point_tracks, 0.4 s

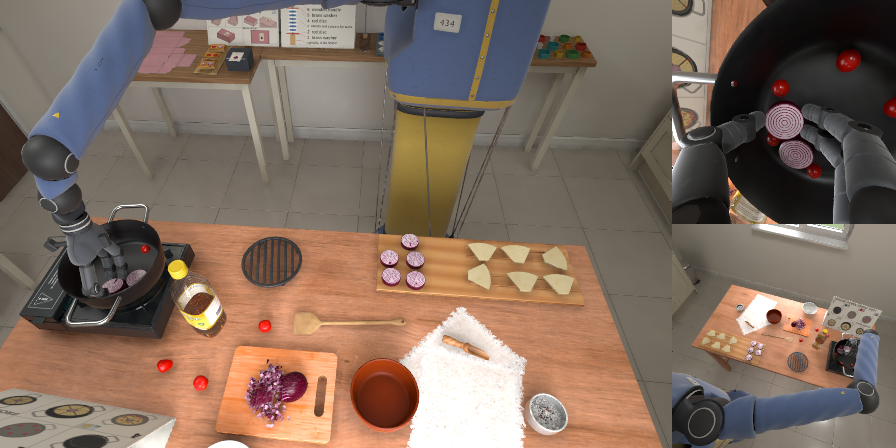R -565 151 975, 5 80 60, -10 -60 80, 46, tips 0 -35 176, 15 33 178, -15 34 178. Base. Camera 970, -3 -64 -77
0: (88.7, 246.8, 0.903)
1: (104.3, 293.0, 0.949)
2: (113.9, 274.0, 1.001)
3: (0.000, -0.035, 0.176)
4: (0.015, 0.033, 0.178)
5: (-0.015, 0.034, 0.178)
base: (0.000, 0.000, 0.000)

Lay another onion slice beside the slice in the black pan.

0: (89.0, 247.1, 0.903)
1: (104.8, 292.7, 0.951)
2: (113.9, 274.7, 1.001)
3: (0.000, -0.034, 0.176)
4: (0.015, 0.031, 0.178)
5: (-0.015, 0.032, 0.178)
